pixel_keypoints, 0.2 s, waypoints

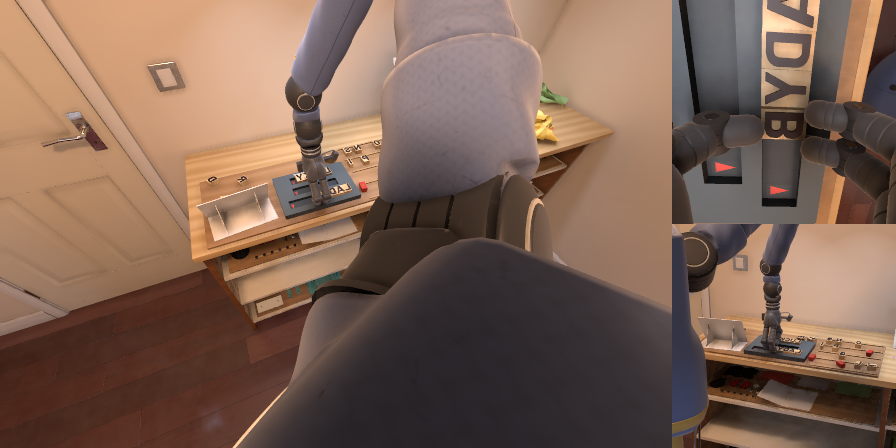R -65 -99 938, 4 64 77, 36 71 -61, 28, tips 0 -26 158, 15 24 160, -15 24 160. Base. Head -59 51. Camera 709, 0 -63 -78

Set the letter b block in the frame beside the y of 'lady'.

R477416502479452497482461507t500503499i500498499m500498500 E501500
